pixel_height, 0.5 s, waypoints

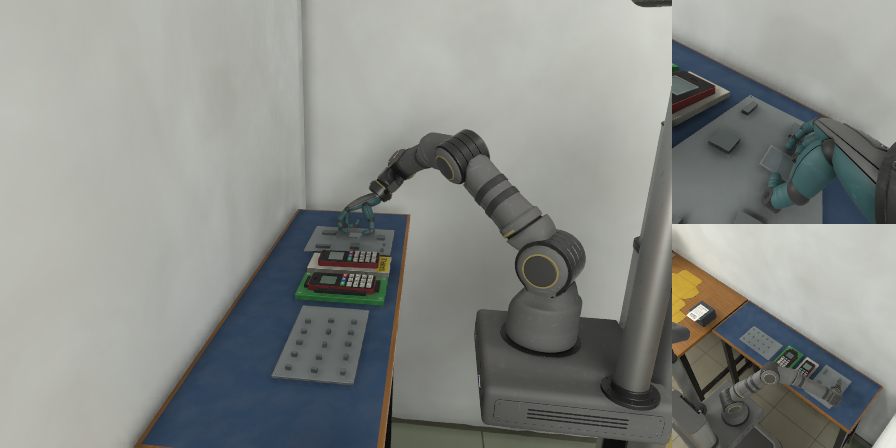R 46 530 1347, -9 93 -36, -97 0 24, 23, tips 13 14 90, 13 64 91, 5 37 62. Base. Camera 538, 0 35 94, 100 0 0

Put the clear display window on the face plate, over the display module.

R353237003500500500498t500502500i500497500m500500500
